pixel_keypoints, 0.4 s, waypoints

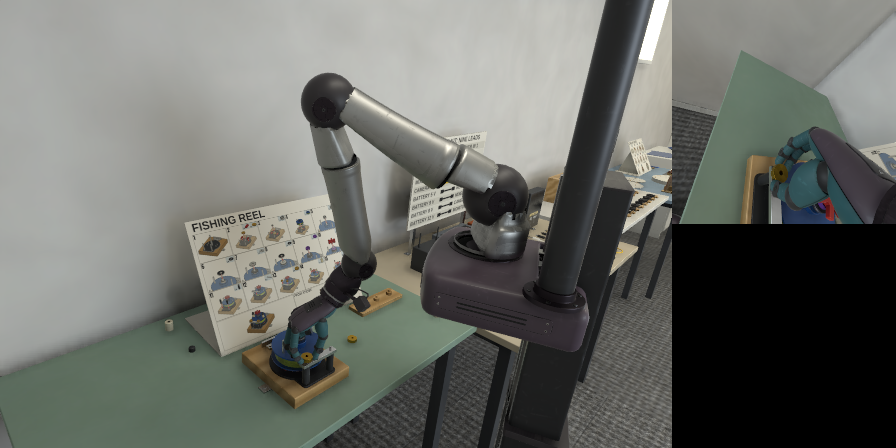R -65 290 992, -5 94 35, -95 6 -30, 18, tips 16 29 125, 24 62 125, 6 61 125, -10 43 56, -22 42 51. Base. Camera 732, 6 -93 -35

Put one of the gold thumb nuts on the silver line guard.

R471624499473697489465691511t501516496i499495499m500496498r500500500l500500500 B500500500
